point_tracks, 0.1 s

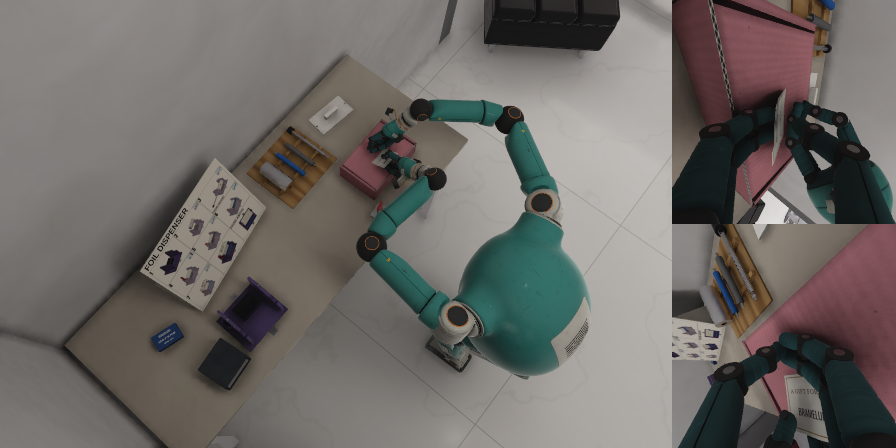R 125 -268 2087, -64 43 64, 71 2 70, 0, tips 0 -5 145, 12 3 145, -12 3 147. L 174 -217 2054, -58 -32 75, -44 -64 -63, 16, tips 0 17 146, 12 -16 147, -12 -16 146. Base. Camera 1981, -2 -33 -94
0: (395.0, 127.7, 2.011)
1: (368.9, 145.7, 2.080)
2: (372.8, 146.3, 2.094)
3: (0.000, -0.005, 0.145)
4: (0.012, 0.003, 0.145)
5: (-0.012, 0.003, 0.147)
10: (409.5, 168.7, 1.964)
11: (383.8, 156.0, 2.043)
12: (387.9, 163.4, 2.065)
13: (0.000, 0.017, 0.146)
14: (0.012, -0.016, 0.147)
15: (-0.012, -0.016, 0.146)
base: (0.000, 0.000, 0.000)

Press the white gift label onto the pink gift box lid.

0: (394.6, 128.5, 2.016)
1: (368.7, 146.7, 2.086)
2: (372.5, 147.3, 2.100)
3: (0.000, -0.002, 0.144)
4: (0.012, 0.006, 0.145)
5: (-0.012, 0.001, 0.146)
10: (409.5, 168.7, 1.965)
11: (383.8, 156.0, 2.043)
12: (387.9, 163.4, 2.066)
